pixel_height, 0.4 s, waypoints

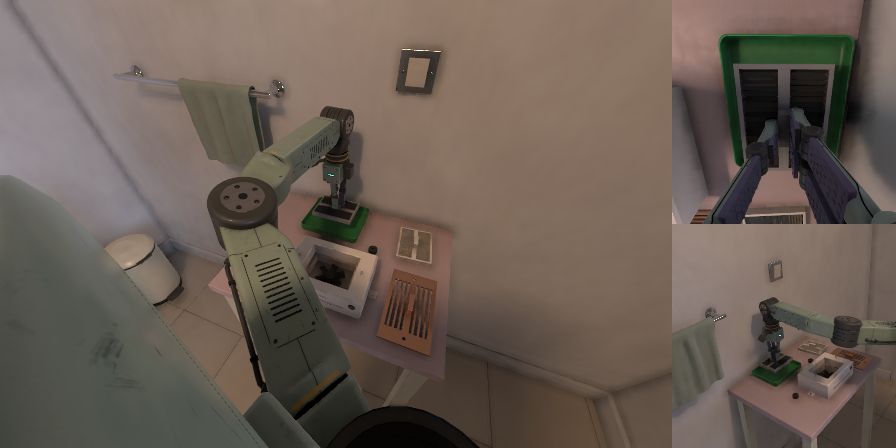R 1 470 609, 0 100 -1, 37 1 93, 11. Base. Camera 556, 0 68 73, 100 0 0

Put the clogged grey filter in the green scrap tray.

R336203074501500500496 B500500500
